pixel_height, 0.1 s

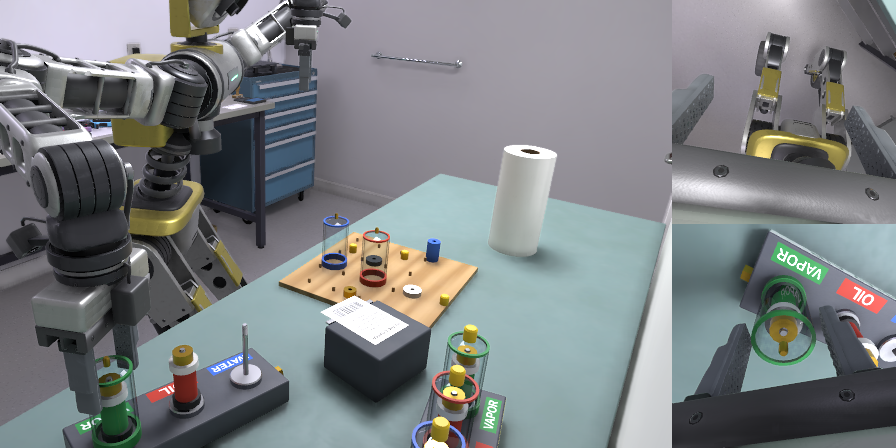R -210 363 435, 0 100 0, 18 0 98, 58. L -61 188 1259, 0 100 0, 0 0 -100, 110. Base. Camera 476, 2 39 92, 100 -5 0

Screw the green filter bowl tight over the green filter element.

R108377112500448500500 B500500500
